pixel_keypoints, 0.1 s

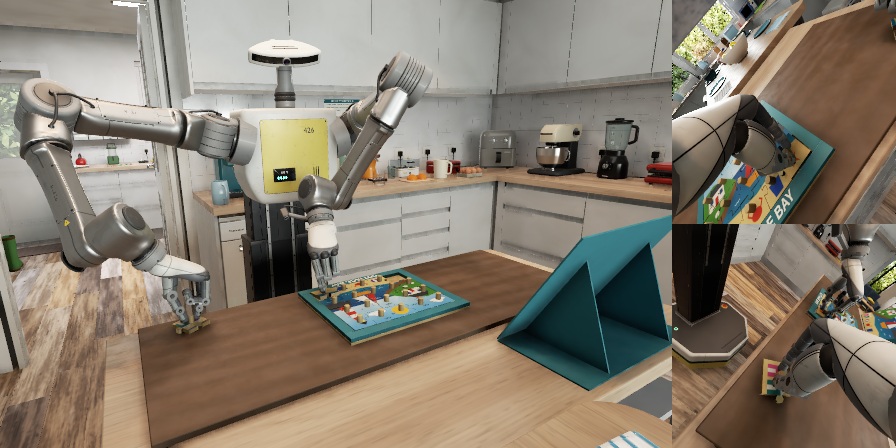R -303 188 829, 2 97 24, 81 -16 57, 0, tips 17 39 134, 17 62 136, 7 47 76, -11 44 68. L -31 143 929, 11 97 22, -11 -21 97, 1, tips 16 -37 134, 18 -60 135, 7 -48 73, -11 -45 65. Base. Camera 412, -3 -97 -24

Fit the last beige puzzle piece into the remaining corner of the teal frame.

R348546497348631495360625500t501507499i501492498m500500498r500500498 L480516500485588496486592504t500494499i500505499m500500500r500500500 B500500500
